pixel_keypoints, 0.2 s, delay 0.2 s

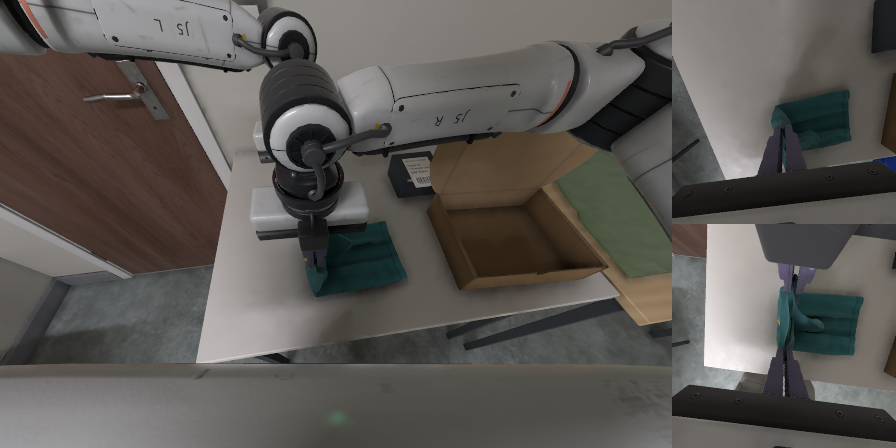R -36 59 387, -5 53 84, 99 -8 10, 4. L -52 -40 457, 3 66 75, 99 -11 6, 6. Base. Head 0 54. Camera 491, 0 -58 -81

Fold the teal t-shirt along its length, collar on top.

R473494499472551499482550499 L463391500476468499466470500 B500500500 E499499
